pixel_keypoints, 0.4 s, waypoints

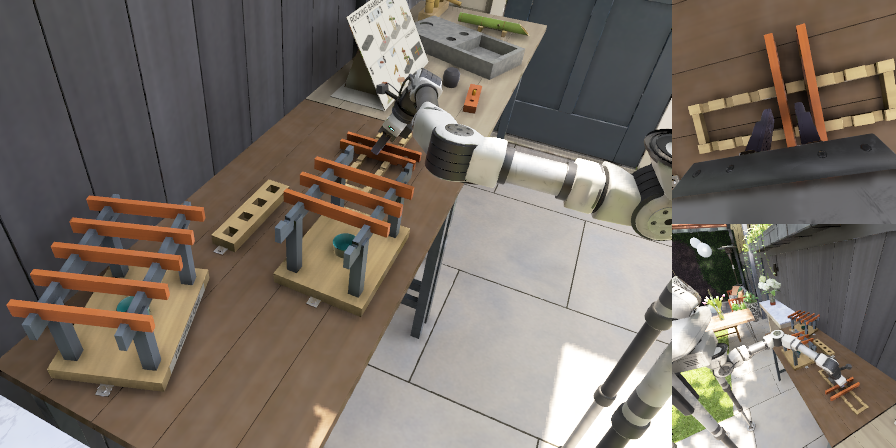R 117 -210 1452, -43 54 72, 44 -57 69, 31. Camera 828, 4 -76 -65

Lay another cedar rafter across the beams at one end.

R563345509
